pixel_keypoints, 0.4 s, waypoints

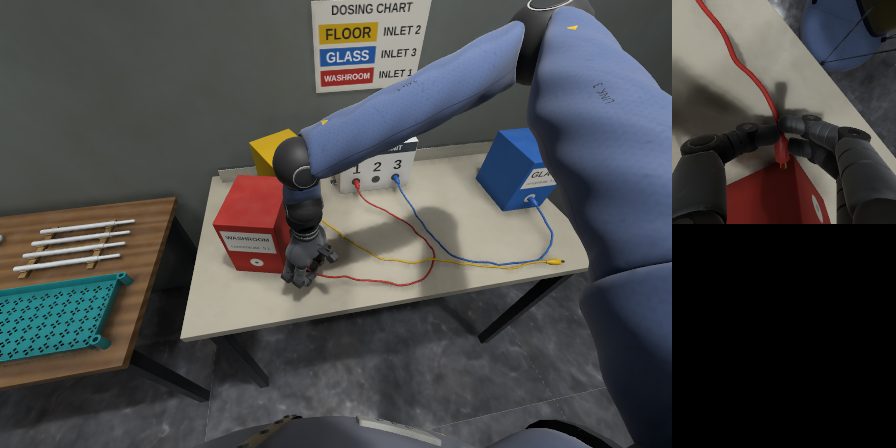R -72 134 728, -3 65 76, -61 58 -53, 2, tips 0 -16 159, 15 2 159, -15 14 161. Base. Head 0 48. Camera 687, 0 -66 -75

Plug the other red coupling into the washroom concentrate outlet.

R453547462460583464456587472t500518489i500488493m500484491 B500500500 E500500
